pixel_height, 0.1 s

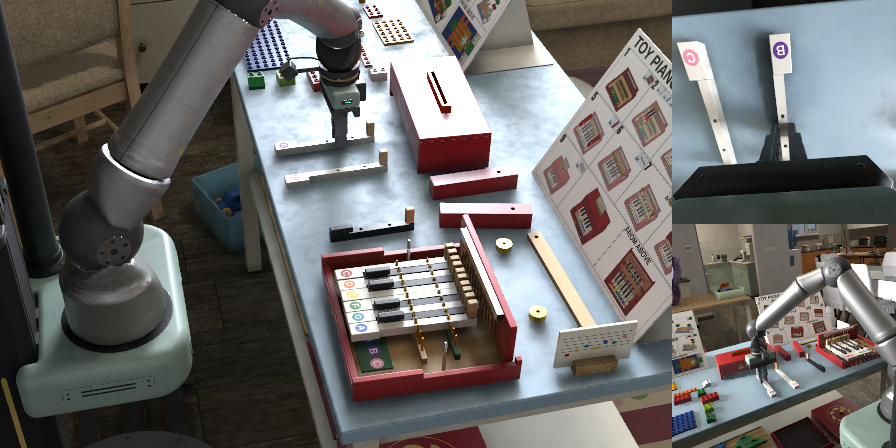R -3 1039 1538, 0 100 0, -23 0 97, 11. Base. Camera 1059, -1 63 78, 100 1 0

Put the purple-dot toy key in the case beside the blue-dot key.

R339133025500500500489 B500500500
